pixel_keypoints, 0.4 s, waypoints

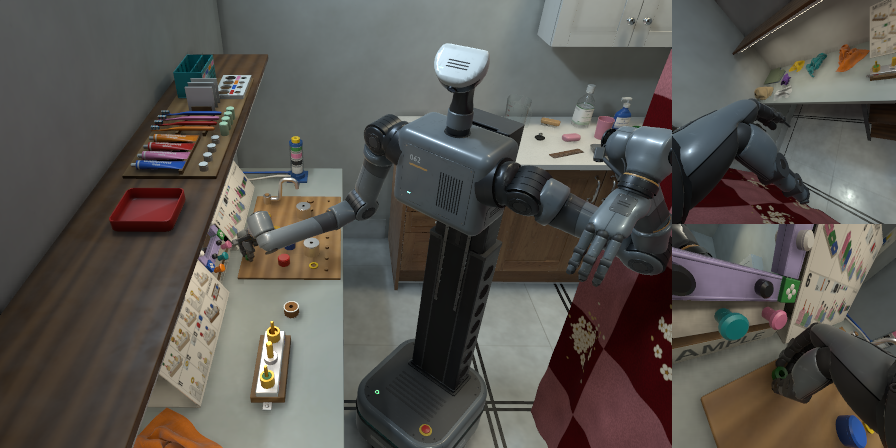R -308 109 1751, 0 81 59, -52 -50 69, 17, tips 16 28 123, 25 62 125, 6 61 124, -13 40 61. L 485 61 947, 0 80 60, 69 -43 58, 96, tips 17 13 122, 29 -106 123, 6 -107 125, -18 -107 121. Base. Camera 1158, 0 -80 -60

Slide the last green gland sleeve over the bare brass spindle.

R408500491413544494411538488t501512497i499493498m500495498r500501496 B500500500
